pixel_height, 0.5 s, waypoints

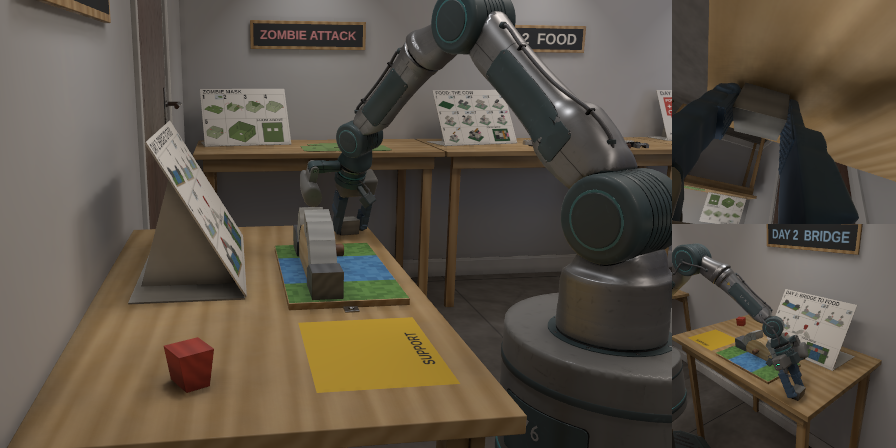R 11 364 1531, -16 88 44, -94 0 -34, 44. Camera 385, 0 23 97, 100 -1 0

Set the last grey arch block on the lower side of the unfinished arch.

R333180136500500521492
